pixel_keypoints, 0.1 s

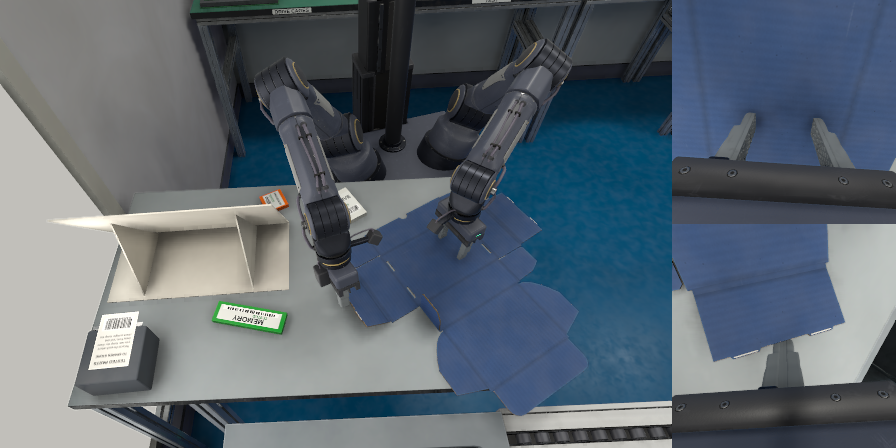R 16 163 924, 14 78 61, 40 52 -75, 0. L 281 48 1037, 4 59 81, -51 -68 52, 60. Base. Camera 891, -4 -59 -81

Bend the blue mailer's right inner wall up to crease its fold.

R501552503508606504511615504 L623488509603515508624550509 B500500500
